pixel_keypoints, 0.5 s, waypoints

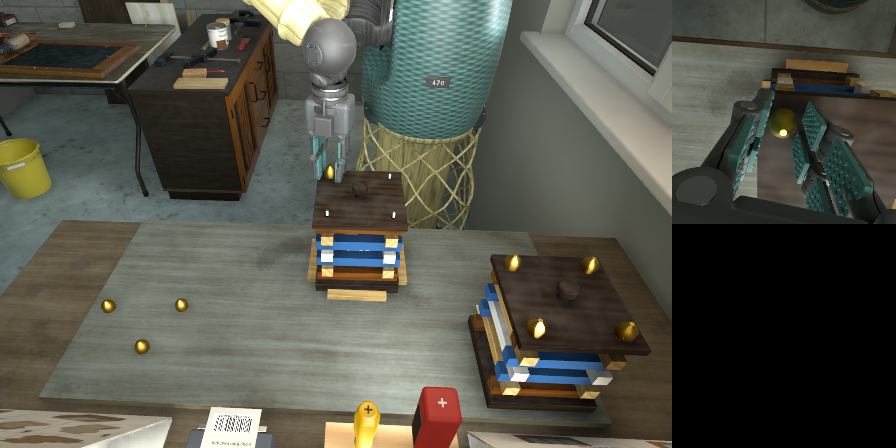R -11 -114 824, 0 74 67, 96 18 -19, 30. Base. Camera 1514, 0 -74 -67

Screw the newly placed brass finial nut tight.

R493330501490414492499412509 B500500500
